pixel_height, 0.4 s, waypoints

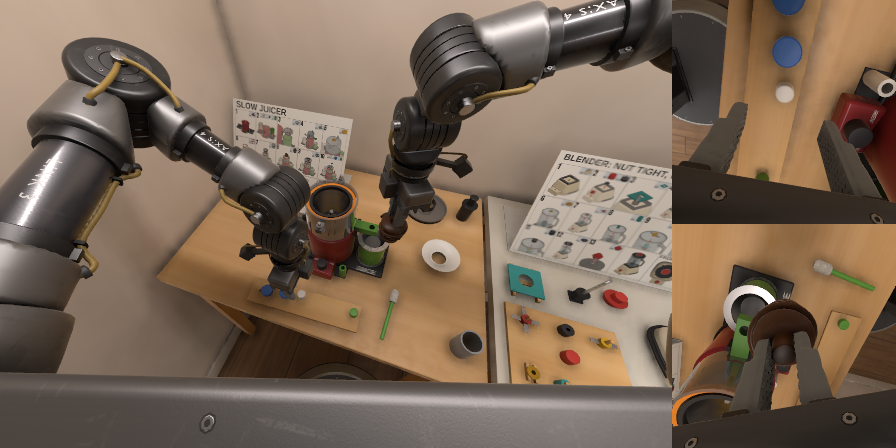R 126 398 318, 0 100 0, 20 0 -98, 19. L -95 557 240, 0 100 0, 32 0 95, 60. Base. Head 1 53. Camera 669, 0 80 60, 100 0 0

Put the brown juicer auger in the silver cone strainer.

R360181322501500500492 L296281112 B500500500
